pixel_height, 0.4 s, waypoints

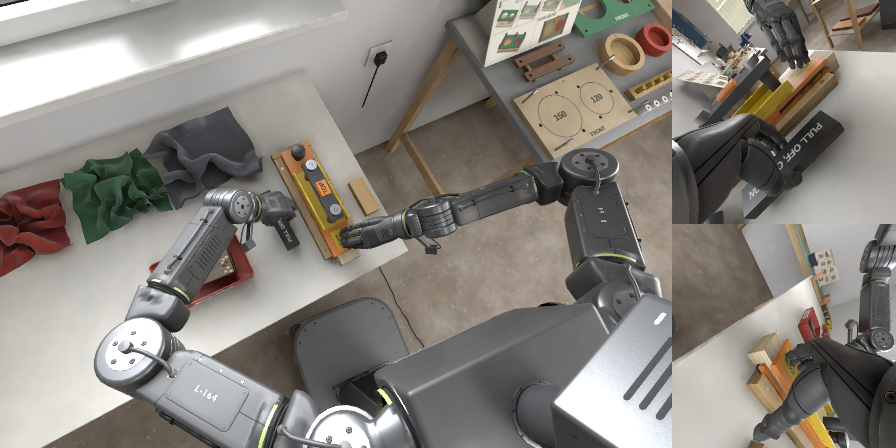R 189 813 209, -22 92 33, -88 -3 -48, 81, tips 12 -10 103, 18 91 103, 3 89 105, -11 90 102, -24 88 86. L -14 837 245, 0 100 0, -91 0 -41, 28, tips 14 -19 104, 17 -60 105, 4 -59 105, -11 -58 102, -23 -56 92. Base. Camera 866, 14 95 27, 99 -15 0

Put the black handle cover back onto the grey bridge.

R361234047502500497500t500500501i507498500m500500500r500500500l500500500 L290202117500500500485t501472490i500517495m500508498r501505498l500500500 B500500500
